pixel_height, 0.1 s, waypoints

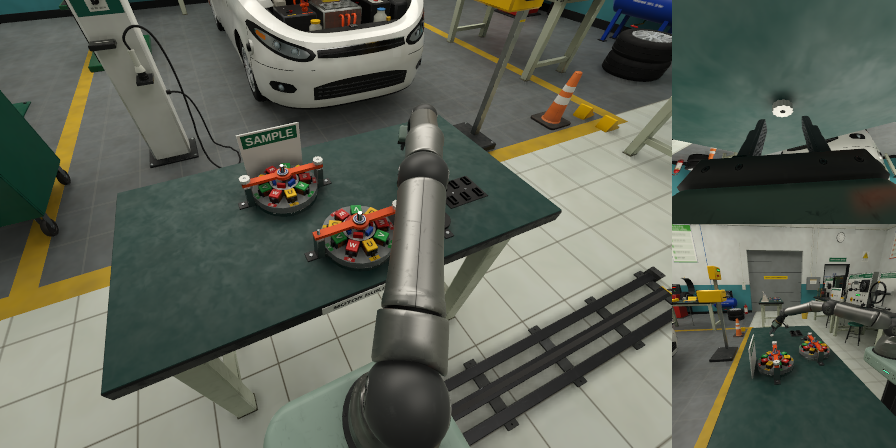R 274 627 914, 9 83 55, -99 0 16, 50. Camera 671, 0 76 66, 100 0 0

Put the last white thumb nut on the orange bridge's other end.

R410148038501501501500
